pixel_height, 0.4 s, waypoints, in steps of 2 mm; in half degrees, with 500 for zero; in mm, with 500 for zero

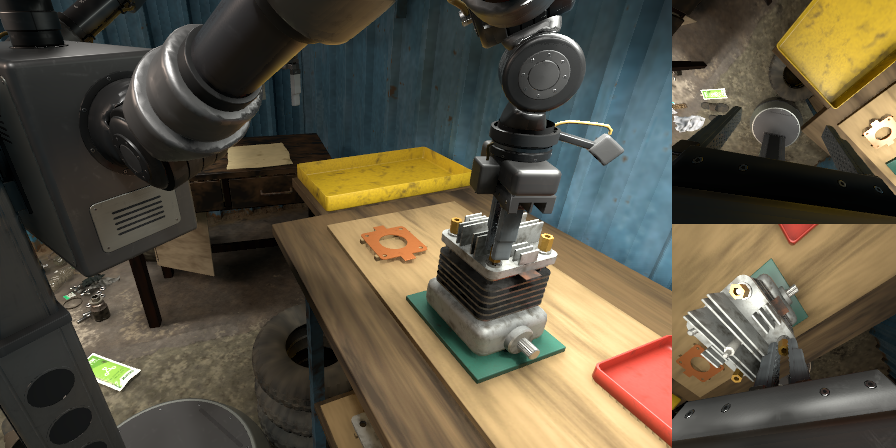R 205 263 422, 0 100 0, -2 0 -100, 13. L -147 195 1023, 0 100 0, 80 0 -61, 110. Camera 1297, 0 48 88, 100 0 0

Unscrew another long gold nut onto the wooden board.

R498244517500421500487 L277097551500500500500
